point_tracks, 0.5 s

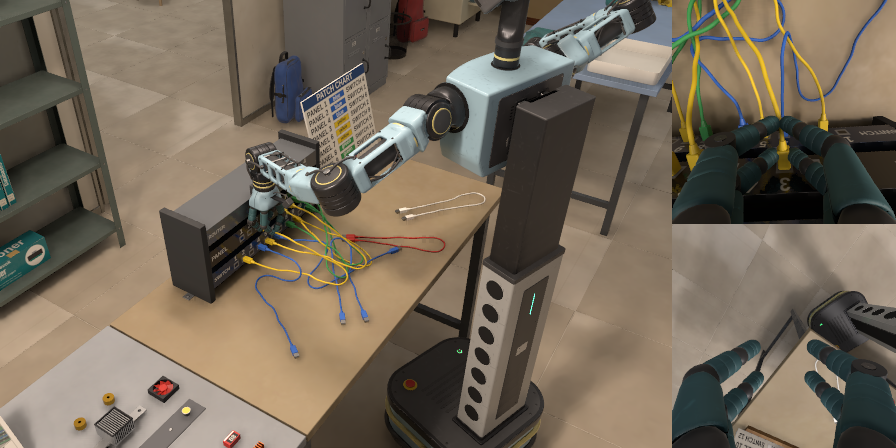R 598 -348 2158, -1 81 59, 4 59 -81, 44, tips 19 -30 131, 19 30 131, -19 30 131, -19 -30 131. L -186 11 1821, 0 81 58, -60 47 -65, 0, tips 19 3 131, 19 -12 131, -19 -12 130, -19 11 130. Base. Camera 1219, 0 -81 -59
0: (527.0, 80.4, 2.087)
1: (517.8, 110.6, 2.184)
2: (523.1, 119.8, 2.132)
3: (0.019, -0.030, 0.131)
4: (0.019, 0.030, 0.131)
5: (-0.019, 0.030, 0.131)
6: (-0.019, -0.030, 0.131)
10: (263.9, 190.0, 1.752)
11: (264.3, 228.8, 1.815)
12: (269.2, 225.4, 1.828)
13: (0.019, 0.003, 0.131)
14: (0.019, -0.012, 0.131)
15: (-0.019, -0.012, 0.130)
16: (-0.019, 0.011, 0.130)
base: (0.000, 0.000, 0.000)

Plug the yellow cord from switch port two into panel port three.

0: (525.8, 80.2, 2.089)
1: (516.8, 110.4, 2.186)
2: (522.1, 119.6, 2.134)
4: (0.019, 0.031, 0.131)
10: (263.5, 189.9, 1.752)
11: (263.6, 228.6, 1.816)
12: (268.6, 225.1, 1.829)
13: (0.019, -0.027, 0.108)
14: (0.019, 0.032, 0.096)
15: (-0.019, 0.029, 0.098)
16: (-0.019, -0.030, 0.097)
base: (0.000, 0.000, -0.001)
